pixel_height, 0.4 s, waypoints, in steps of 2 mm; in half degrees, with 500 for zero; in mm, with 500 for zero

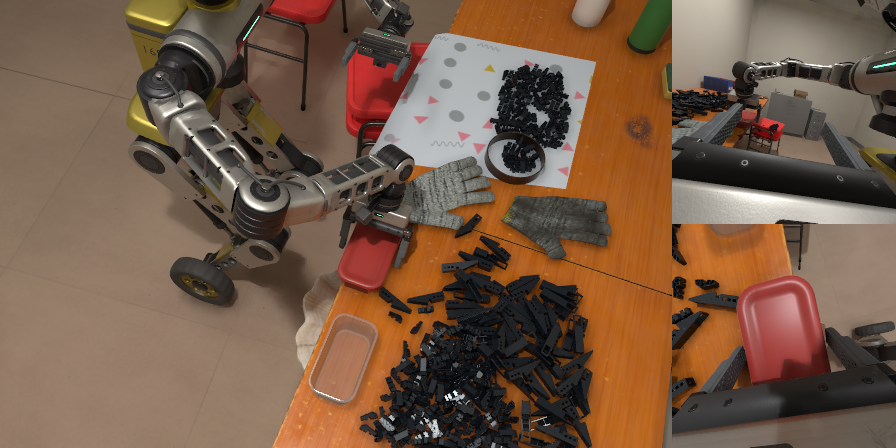R 98 1141 621, -15 91 -40, -93 0 36, 110. L 101 1014 1014, -35 -21 -91, -93 0 36, 110. Camera 1909, 2 86 51, 100 -2 0

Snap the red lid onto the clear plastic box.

R370250384500500500469 L370067448
